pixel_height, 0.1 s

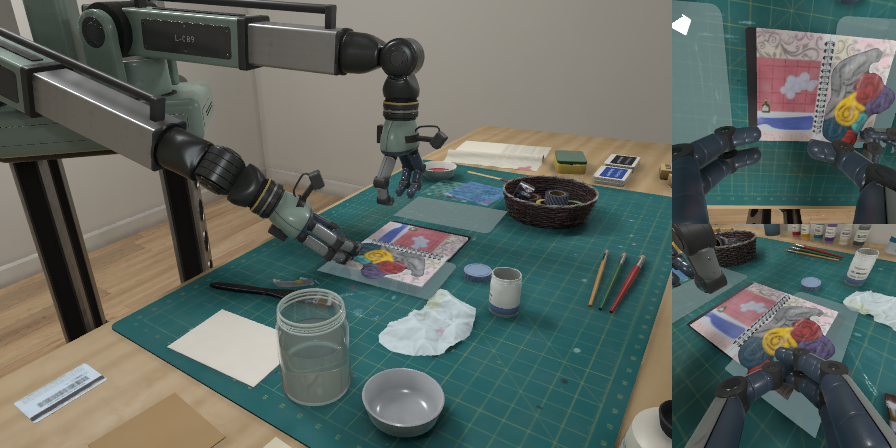R 7 377 748, 79 61 3, 4 0 -100, 0, tips 0 3 141, 12 -1 144, -12 -2 142. L 94 336 854, -4 100 -6, -56 -7 -83, 44, tips 0 31 129, 12 -30 131, -12 -30 131. Camera 405, -2 40 92, 100 5 0

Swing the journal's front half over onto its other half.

R351252022500500501500t500521484i500482489m500483490 L399205056500500500501i500500500m500500500
